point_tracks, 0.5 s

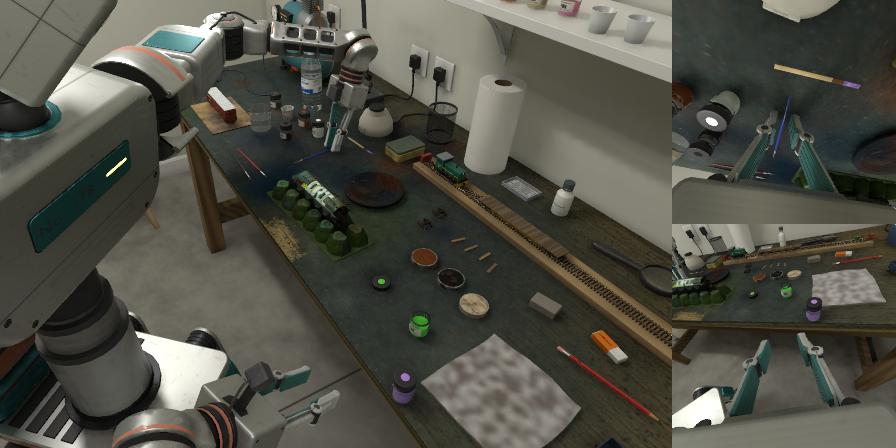R -34 241 701, 57 2 82, 74 43 -52, 47. L -8 -228 1355, -25 85 46, 59 52 -62, 20. Camera 706, 0 -77 -64
0: (253.7, 413.5, 0.602)
1: (296.0, 374.5, 0.718)
2: (328.8, 402.4, 0.683)
10: (343.3, 101.0, 1.300)
11: (336.3, 145.1, 1.343)
12: (328.0, 139.2, 1.368)

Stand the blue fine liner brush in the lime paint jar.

0: (253.6, 413.5, 0.602)
1: (296.0, 374.5, 0.718)
2: (328.8, 402.4, 0.683)
10: (343.3, 101.0, 1.300)
11: (334.2, 143.6, 1.349)
12: (330.0, 140.6, 1.362)
